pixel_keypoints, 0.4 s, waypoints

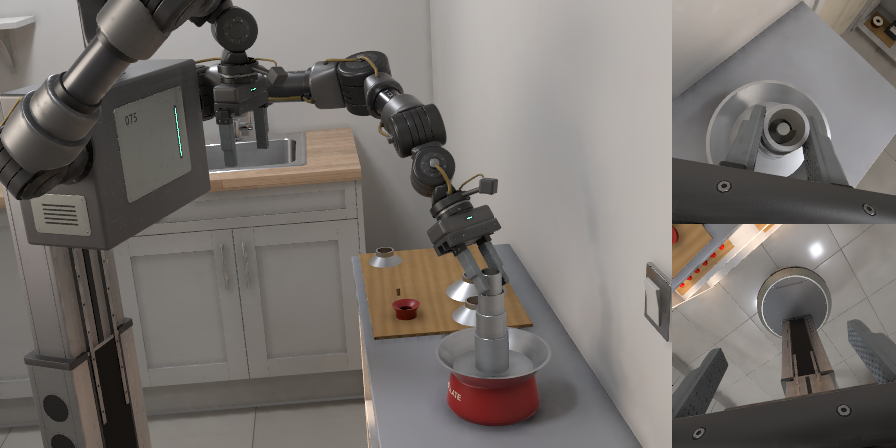R -154 -128 1529, 7 94 32, -37 33 -87, 110. L 251 93 1422, 43 87 -25, -80 25 -54, 34. Base. Camera 791, -7 -94 -32

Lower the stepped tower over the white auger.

R404286500 L619490501638595497668576504 B500500500
